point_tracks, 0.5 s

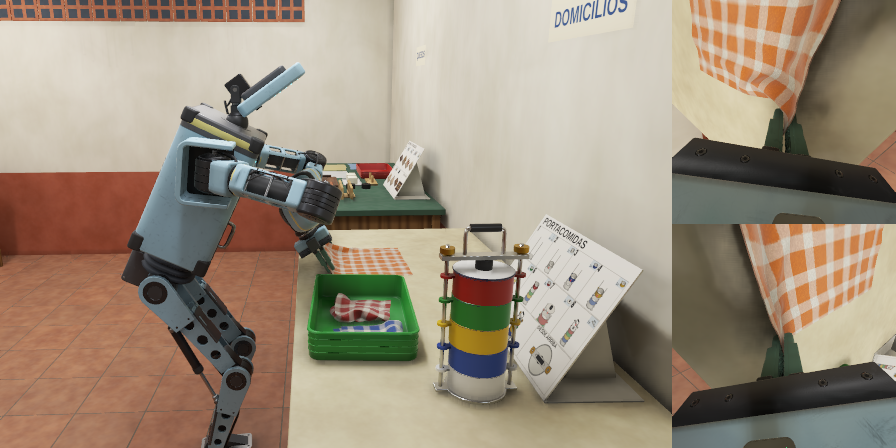R -20 136 1663, 53 84 15, 85 -52 -8, 4. L -31 70 1913, 52 78 34, -84 53 8, 5. Base. Camera 580, 0 -97 -25
0: (308.2, 234.5, 1.645)
1: (325.5, 268.3, 1.664)
2: (331.9, 264.4, 1.663)
10: (308.6, 216.2, 1.872)
11: (323.6, 244.2, 1.914)
12: (329.5, 240.5, 1.912)
base: (0.000, 0.000, 0.000)

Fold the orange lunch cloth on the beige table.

0: (306.1, 232.9, 1.643)
1: (319.4, 269.2, 1.664)
2: (333.8, 260.5, 1.660)
10: (307.0, 214.8, 1.870)
11: (318.9, 244.8, 1.913)
12: (331.2, 237.0, 1.909)
